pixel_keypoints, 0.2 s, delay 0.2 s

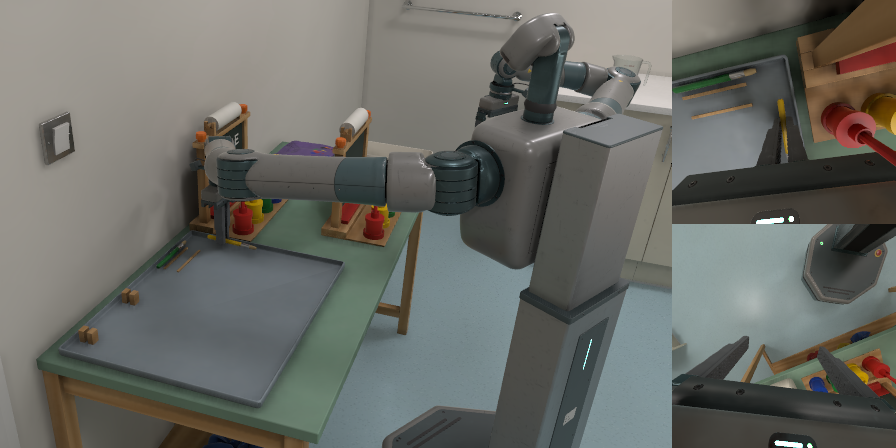R 464 -221 1978, -6 89 46, -76 26 -59, 128. L -312 38 1818, -5 89 46, 36 -41 84, 10. Base. Camera 1671, 6 -89 -46

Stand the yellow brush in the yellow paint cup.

R659331500 L403444472412498476407503482 B500500500
